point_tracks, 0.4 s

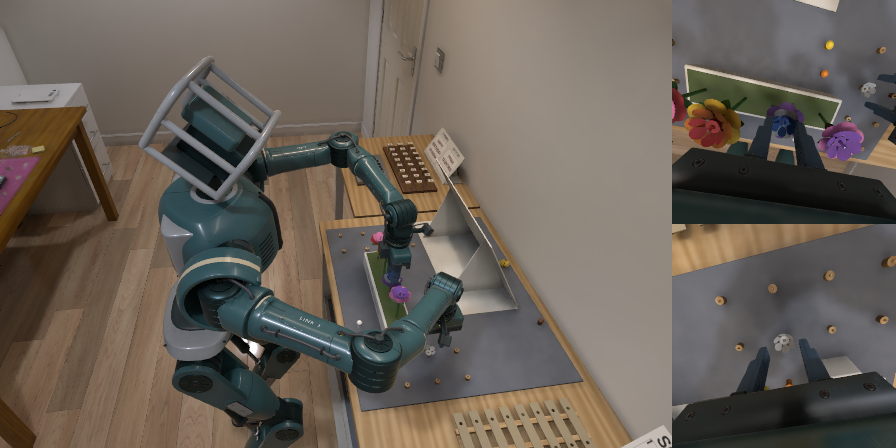R 242 303 1105, -2 77 64, -99 9 -14, 42. L 153 135 1171, -1 77 64, 14 64 -76, 29. Base. Camera 1000, 2 -77 -64
0: (438.3, 312.4, 1.028)
1: (441.9, 340.7, 1.109)
2: (418.6, 344.0, 1.101)
10: (396.5, 240.1, 1.094)
11: (394.1, 279.9, 1.153)
12: (389.8, 266.7, 1.190)
base: (0.000, 0.000, 0.000)

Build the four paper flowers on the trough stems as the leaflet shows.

0: (436.8, 316.8, 1.040)
1: (440.6, 344.7, 1.121)
2: (417.3, 347.4, 1.114)
10: (396.6, 240.1, 1.095)
11: (394.8, 282.0, 1.147)
12: (389.2, 264.8, 1.196)
